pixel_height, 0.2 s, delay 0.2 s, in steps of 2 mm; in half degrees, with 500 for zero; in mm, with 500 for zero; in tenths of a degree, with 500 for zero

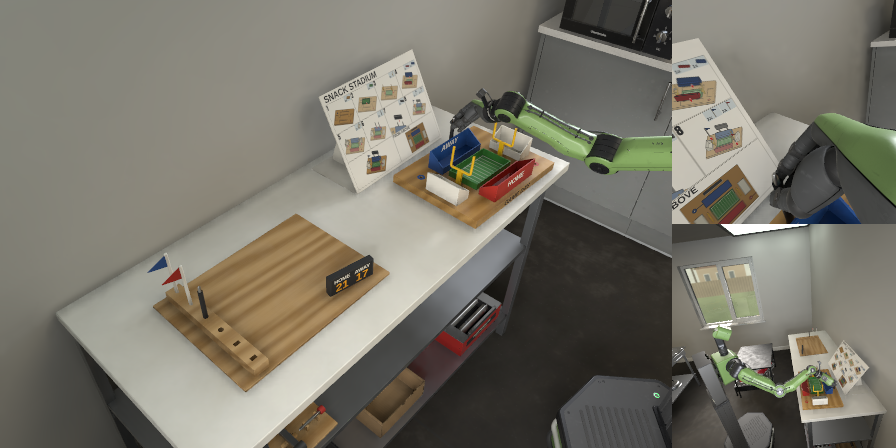R 362 947 1573, -67 72 16, 26 3 97, 5, tips 15 35 125, 20 55 126, 3 55 126, -12 48 122. Base. Camera 1917, 0 65 76, 100 0 0

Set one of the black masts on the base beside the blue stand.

R454123484500500500504t500497500i500502500m500503500r500503500 B500500500
